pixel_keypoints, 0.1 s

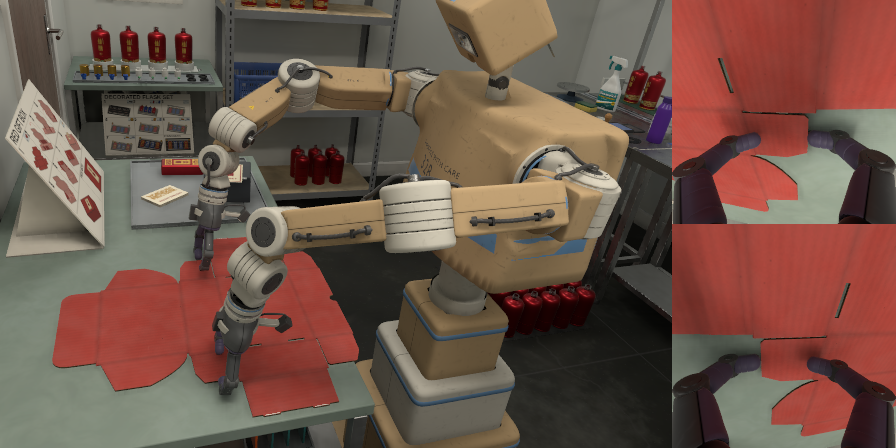R -295 90 1211, -23 94 24, 36 31 -88, 48, tips 0 -33 130, 0 32 131. L -196 245 945, -35 76 55, 24 64 -73, 48, tips 0 33 130, 0 -32 131. Base. Camera 685, 10 -88 -47

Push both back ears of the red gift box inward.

R373485496362556496366574495t500500500i500501500 L401641507386735507382687507t500500500i500500500 B500500500
